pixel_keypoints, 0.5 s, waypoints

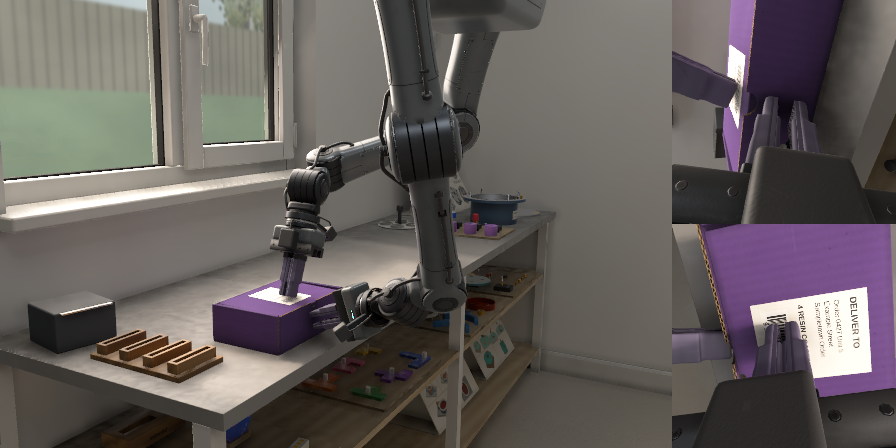R -92 129 1281, -18 97 -13, -87 -10 49, 5. L -29 179 1251, -70 22 68, 29 96 -2, 12. Base. Camera 430, 0 -99 -17

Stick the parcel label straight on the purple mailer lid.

R471512493466604492454600494 L529626500486653500480625500 B500500500
